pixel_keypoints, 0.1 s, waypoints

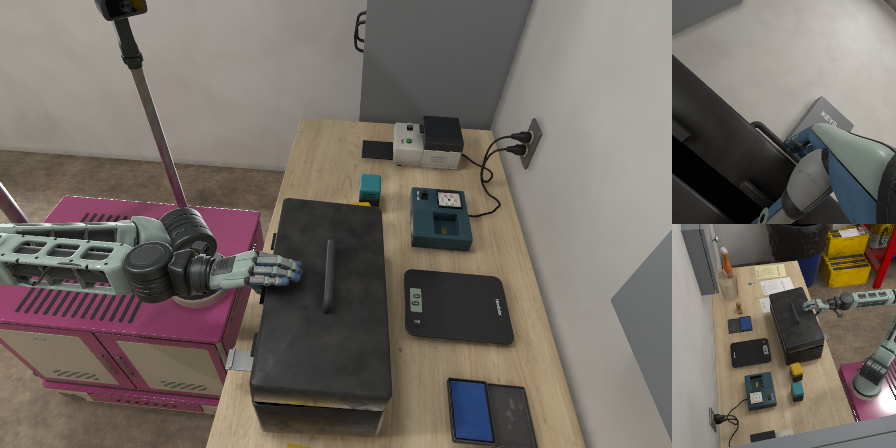R -98 99 732, 80 44 41, 60 -54 -59, 81, tips 12 -13 102, 18 88 105, 3 90 105, -11 90 102, -23 87 86. Camera 772, 2 -70 -72

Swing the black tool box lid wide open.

R385505439434574446467531441t500504501i500501500m500500500r500500500l500500500
